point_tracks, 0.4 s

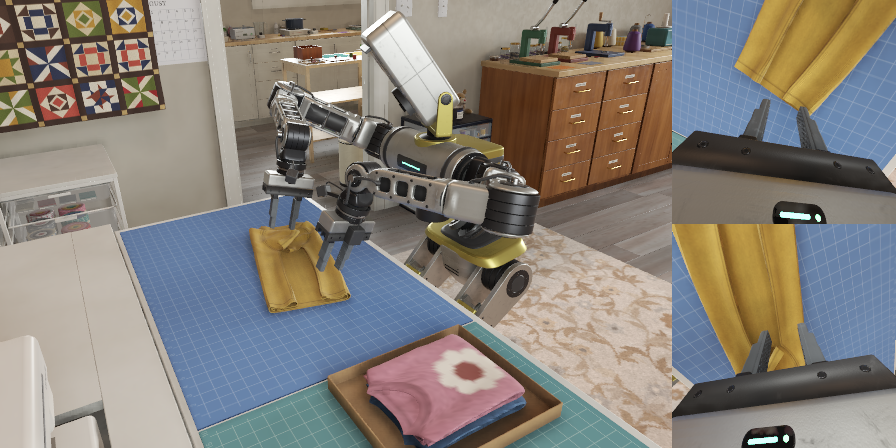R -128 -1 1241, -17 95 26, -93 -7 -37, 38. L -11 85 1106, -32 85 42, 79 0 61, 38. Base. Camera 1395, -3 -91 -42
0: (288.9, 173.4, 1.210)
1: (292.9, 223.3, 1.252)
2: (269.5, 221.6, 1.230)
10: (348.5, 214.9, 1.056)
11: (340.4, 262.4, 1.124)
12: (318.6, 263.7, 1.088)
base: (0.000, 0.000, 0.000)

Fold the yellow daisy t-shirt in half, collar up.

0: (280.7, 181.9, 1.170)
1: (285.4, 232.2, 1.217)
2: (262.7, 232.8, 1.186)
10: (351.5, 215.1, 1.067)
11: (343.1, 261.9, 1.136)
12: (324.3, 265.9, 1.094)
